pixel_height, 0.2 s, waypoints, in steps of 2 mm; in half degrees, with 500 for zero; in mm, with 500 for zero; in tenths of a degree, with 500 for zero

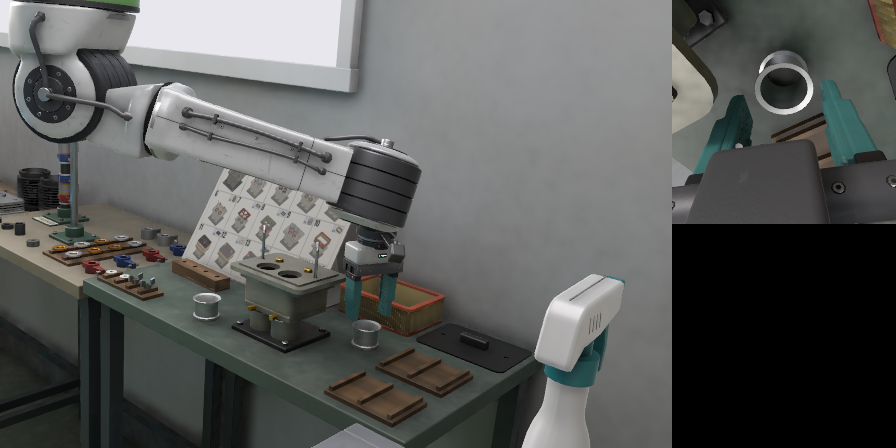R 95 435 1143, 0 100 0, 87 0 49, 58. Base. Camera 1306, 2 24 97, 100 -8 0

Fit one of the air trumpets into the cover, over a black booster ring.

R367310434 B500500500
